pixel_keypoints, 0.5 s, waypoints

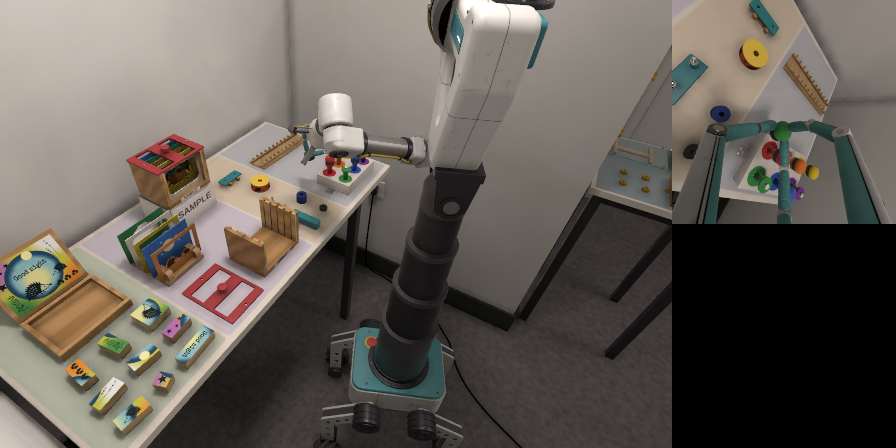R -81 -215 1207, -28 15 95, 46 -84 27, 22, tips 0 -19 198, 11 7 199, -17 10 199. Base. Camera 1595, 4 -74 -68

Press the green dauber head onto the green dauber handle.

R520386511504402515511394510t500519494i476486489m525484489 B500500500
